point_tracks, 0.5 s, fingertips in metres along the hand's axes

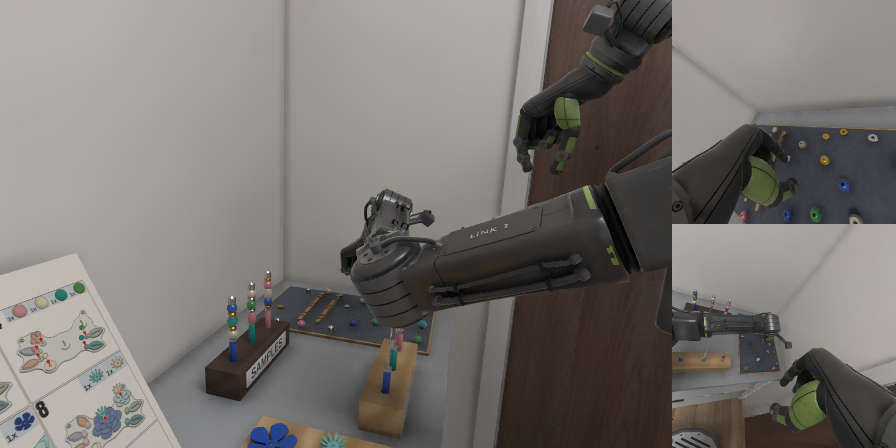R 307 -89 618, -3 98 21, -59 -19 78, 15, tips 15 26 125, 15 68 125, 7 43 74, -10 40 66, -22 39 60. L 66 141 918, -3 98 21, 44 21 -87, 13, tips 15 -27 124, 15 -67 125, 7 -43 74, -10 -40 66, -21 -39 60. Base. Camera 404, 3 -98 -21
0: (552.0, 78.8, 0.592)
1: (552.2, 164.1, 0.604)
2: (529.3, 162.4, 0.631)
3 thumb: (0.015, 0.026, 0.125)
4 index: (0.015, 0.068, 0.125)
5 middle: (0.007, 0.043, 0.074)
6 ring: (-0.010, 0.040, 0.066)
7 little: (-0.022, 0.039, 0.060)
10: (367.3, 233.9, 0.892)
11: (368.4, 289.0, 0.903)
12: (360.9, 283.9, 0.932)
13 thumb: (0.015, -0.027, 0.124)
14 index: (0.015, -0.067, 0.125)
15 middle: (0.007, -0.043, 0.074)
16 ring: (-0.010, -0.040, 0.066)
17 little: (-0.021, -0.039, 0.060)
base: (0.000, 0.000, 0.000)

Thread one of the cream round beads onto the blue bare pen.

0: (549.9, 78.9, 0.592)
1: (550.4, 164.3, 0.604)
2: (527.6, 162.5, 0.631)
4 index: (0.015, 0.068, 0.126)
7 little: (-0.021, 0.039, 0.060)
10: (366.1, 234.2, 0.892)
11: (367.5, 289.3, 0.903)
12: (360.0, 284.2, 0.932)
15 middle: (0.006, -0.043, 0.073)
base: (0.023, 0.104, -0.205)
